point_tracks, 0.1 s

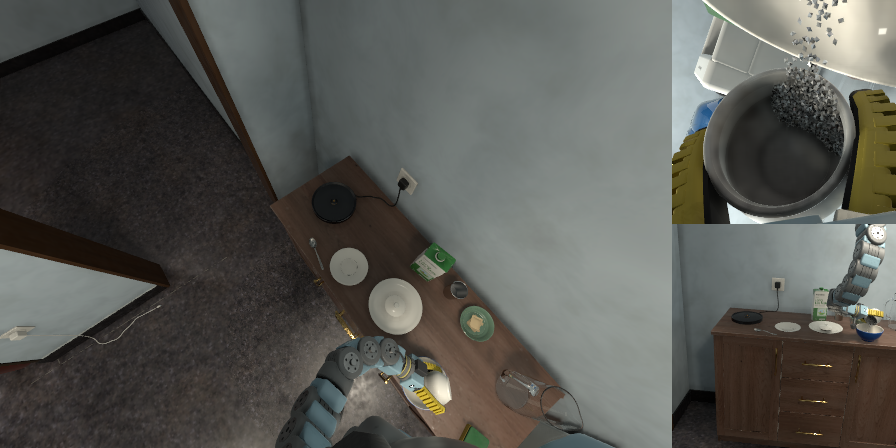R 311 499 789, 80 58 13, 24 -52 82, 84. Base. Camera 1040, 0 -36 -93
0: (408.3, 369.6, 0.773)
1: (440.7, 409.1, 0.746)
2: (437.8, 372.9, 0.831)
base: (0.000, 0.000, 0.000)

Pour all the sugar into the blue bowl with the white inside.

0: (405.8, 370.1, 0.777)
1: (439.2, 406.9, 0.751)
2: (437.1, 374.0, 0.827)
